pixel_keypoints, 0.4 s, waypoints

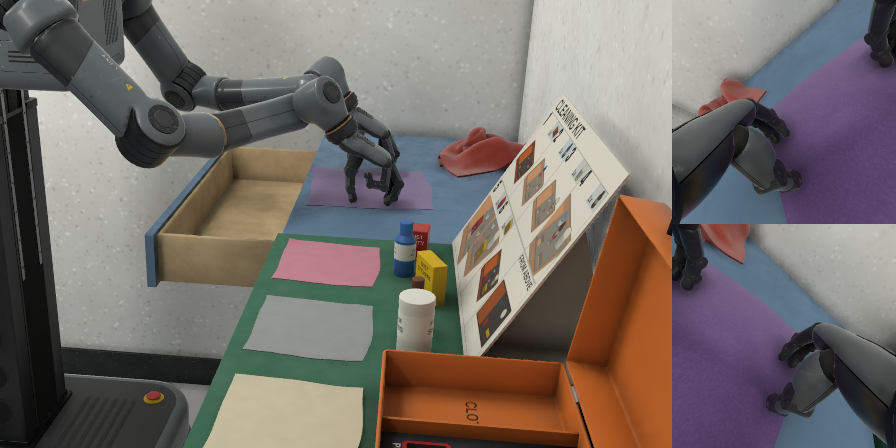R 68 -55 1600, -3 93 36, 100 3 -1, 51, tips 16 13 124, 27 80 125, 6 80 124, -13 40 67. L 75 -123 1778, -2 93 36, -100 -3 1, 51, tips 16 -13 123, 27 -81 125, 6 -81 124, -13 -41 67. Base. Camera 1336, 3 -93 -36

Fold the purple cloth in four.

R536374502522461501545463502t500506500i500492500m500493500r500500501 L535339501520418501546419501t501495501i500509500m500508500r500500500 B500500500
